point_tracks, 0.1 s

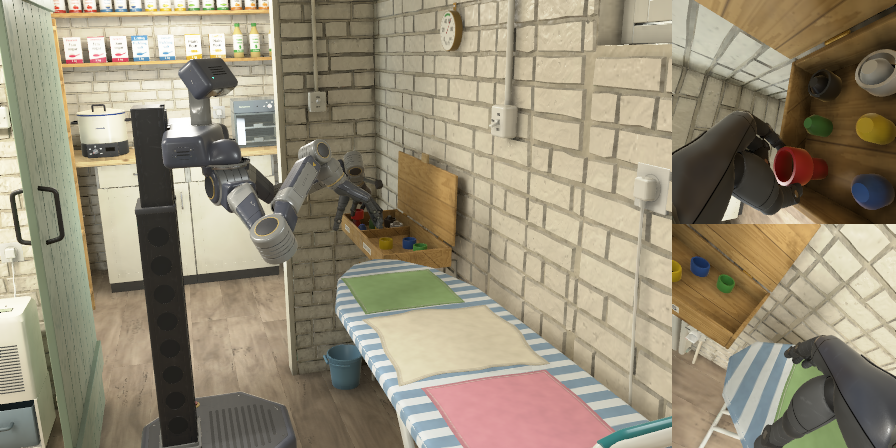R 57 2 1782, 3 96 26, 97 -9 22, 96, tips 15 -12 123, 21 106 124, 4 106 125, -13 107 122, -28 104 102. L 78 -46 2367, -26 87 42, -53 24 -82, 26, tips 15 -19 124, 15 -75 125, 7 -45 63, -11 -42 56, -22 -42 51. Base. Camera 651, -3 -96 -26
0: (354.6, 181.4, 1.750)
1: (335.2, 225.7, 1.769)
2: (375.6, 222.0, 1.794)
3: (0.015, -0.012, 0.123)
4: (0.021, 0.106, 0.124)
5: (0.004, 0.106, 0.125)
6: (-0.013, 0.107, 0.122)
7: (-0.028, 0.104, 0.102)
10: (365.5, 181.3, 2.317)
11: (353.1, 211.8, 2.349)
12: (359.3, 209.0, 2.386)
13: (0.015, -0.019, 0.124)
14: (0.015, -0.075, 0.125)
15: (0.007, -0.045, 0.063)
16: (-0.011, -0.042, 0.056)
17: (-0.022, -0.042, 0.051)
base: (0.000, 0.000, 0.000)

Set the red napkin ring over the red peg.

10: (365.3, 182.9, 2.318)
11: (353.9, 212.9, 2.356)
12: (358.1, 211.0, 2.381)
13: (0.015, -0.030, 0.122)
14: (0.016, -0.063, 0.123)
16: (-0.011, -0.043, 0.056)
